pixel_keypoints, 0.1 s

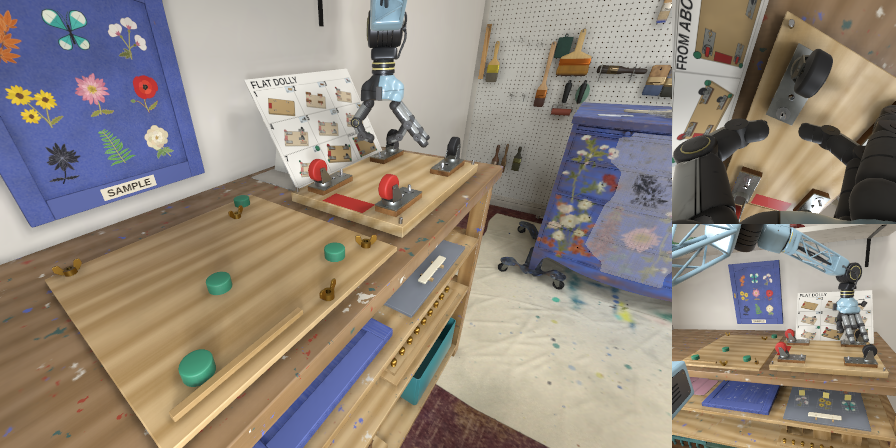R 129 -238 908, 3 87 49, 96 11 -26, 36, tips 0 -31 158, 30 123 159, 0 28 160, -30 121 160. Base. Camera 321, -4 -87 -48

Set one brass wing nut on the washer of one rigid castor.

R545305495533371497555372494t500500500i500501499m500500500r500503497 B500500500
